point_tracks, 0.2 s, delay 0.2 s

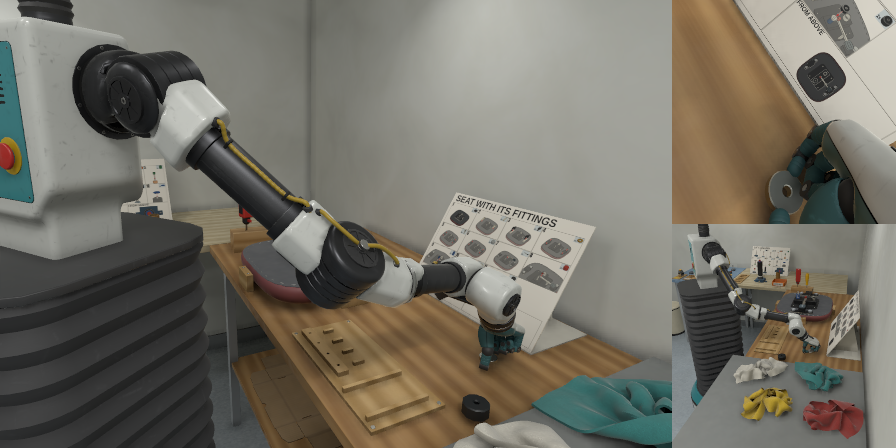R 316 286 879, -2 97 26, 55 -20 81, 17, tips 17 25 105, 17 70 106, 6 44 71, -10 40 63, -21 40 56. Base. Camera 473, 2 -97 -26
0: (494.7, 308.4, 0.849)
1: (485.4, 365.8, 0.864)
2: (490.1, 357.4, 0.894)
3: (0.017, 0.025, 0.105)
4: (0.017, 0.070, 0.106)
5: (0.006, 0.044, 0.071)
6: (-0.010, 0.040, 0.063)
7: (-0.021, 0.040, 0.056)
base: (0.000, 0.000, 0.000)

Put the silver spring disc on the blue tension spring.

0: (477.5, 286.3, 0.868)
1: (470.2, 341.3, 0.890)
2: (472.5, 336.7, 0.909)
3: (0.018, 0.030, 0.105)
4: (0.018, 0.063, 0.105)
5: (0.006, 0.044, 0.066)
6: (-0.010, 0.040, 0.059)
7: (-0.021, 0.040, 0.054)
